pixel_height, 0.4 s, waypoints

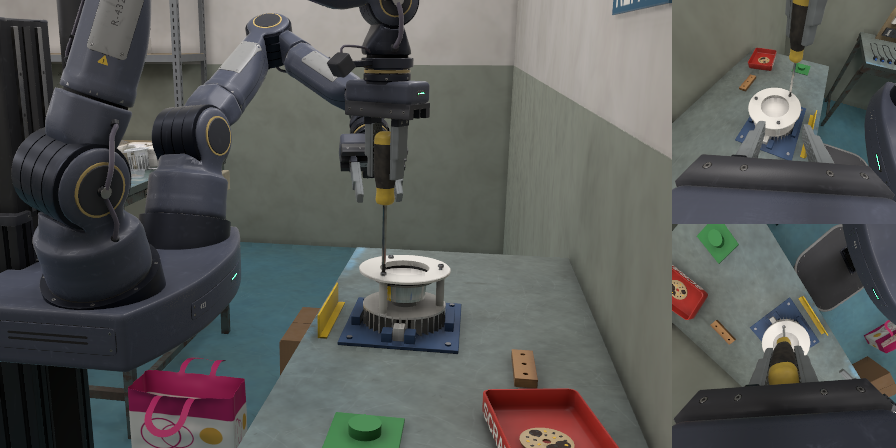R 69 168 993, 0 100 0, -75 0 67, 29. L 69 234 1148, 7 57 -82, -100 0 -9, 52. Base. Camera 415, 0 24 97, 100 0 0

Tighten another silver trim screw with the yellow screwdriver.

R384169246500552500471 L378192182500500499500 B500500500
